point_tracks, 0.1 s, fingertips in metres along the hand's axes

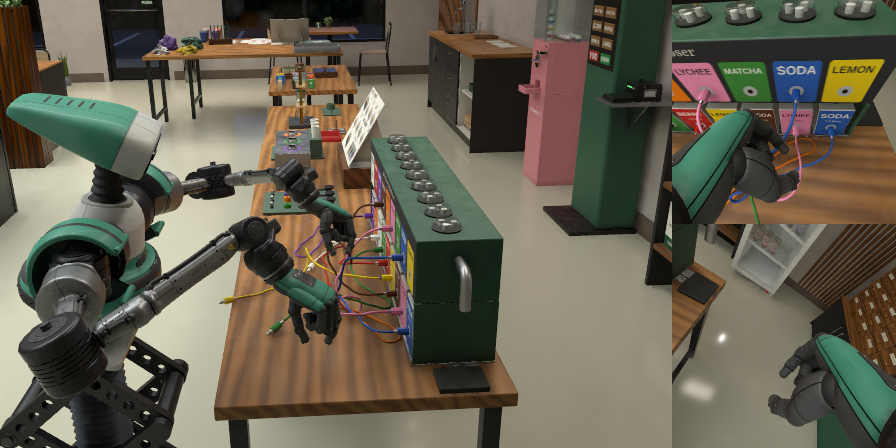R -34 195 1204, 3 93 36, 99 2 -13, 14, tips 15 27 124, 15 67 125, 7 43 74, -10 40 66, -21 39 59. L 11 62 1668, 13 98 -16, -91 6 -42, 13, tips 15 -27 124, 15 -67 126, 7 -43 74, -10 -40 66, -22 -39 59. Base. Camera 875, -2 -93 -36
0: (313.1, 272.8, 1.161)
1: (306.1, 335.3, 1.206)
2: (325.2, 336.1, 1.201)
3 thumb: (0.015, 0.027, 0.124)
4 index: (0.015, 0.067, 0.125)
5 middle: (0.007, 0.043, 0.074)
6 ring: (-0.010, 0.040, 0.066)
7 little: (-0.021, 0.039, 0.059)
10: (333.1, 200.3, 1.687)
11: (333.4, 249.4, 1.661)
12: (345.9, 248.4, 1.675)
13 thumb: (0.015, -0.027, 0.124)
14 index: (0.015, -0.067, 0.126)
15 middle: (0.007, -0.043, 0.074)
16 ring: (-0.010, -0.040, 0.066)
17 little: (-0.022, -0.039, 0.059)
base: (0.000, 0.000, 0.000)

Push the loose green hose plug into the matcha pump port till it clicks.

0: (313.2, 272.8, 1.161)
1: (306.3, 335.4, 1.205)
2: (325.4, 336.2, 1.201)
3 thumb: (0.015, 0.026, 0.124)
5 middle: (0.006, 0.043, 0.073)
7 little: (-0.021, 0.039, 0.060)
10: (331.8, 195.7, 1.686)
11: (324.2, 244.5, 1.664)
12: (338.0, 245.0, 1.668)
13 thumb: (0.015, -0.026, 0.124)
14 index: (0.015, -0.067, 0.125)
15 middle: (0.007, -0.044, 0.073)
17 little: (-0.021, -0.039, 0.058)
